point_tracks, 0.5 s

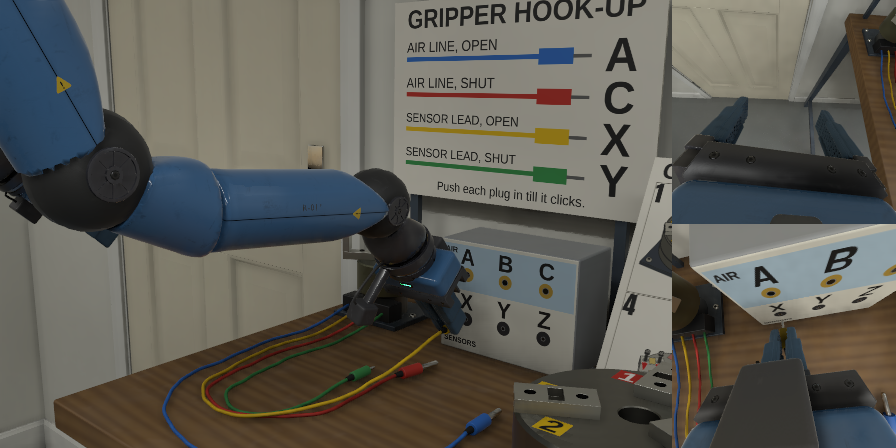R 143 120 930, 45 64 62, 73 13 -67, 10. L -366 5 1106, 53 56 64, 65 23 -73, 94. Base. Camera 1209, -1 -98 -20
0: (411.1, 260.3, 0.856)
1: (438.0, 315.1, 0.940)
2: (458.0, 320.3, 0.920)
10: (28.3, 178.8, 1.029)
11: (107.6, 235.4, 1.065)
12: (76.7, 218.1, 1.148)
base: (0.000, 0.000, 0.000)

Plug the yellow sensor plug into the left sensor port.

0: (414.0, 257.5, 0.861)
1: (443.9, 313.6, 0.942)
2: (457.1, 317.0, 0.929)
10: (28.3, 178.9, 1.029)
11: (107.6, 235.4, 1.065)
12: (76.7, 218.1, 1.148)
